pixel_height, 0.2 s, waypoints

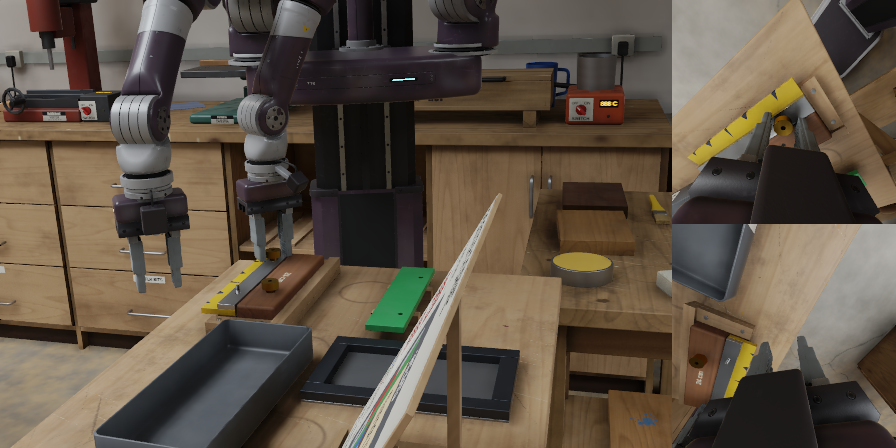R -265 387 1079, 0 100 0, -95 0 -32, 38. L -123 421 1293, 0 100 1, 90 -1 43, 35. Base. Camera 478, -1 28 96, 100 5 0

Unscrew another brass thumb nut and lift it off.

R158278091 L272249057500557501500 B500500500
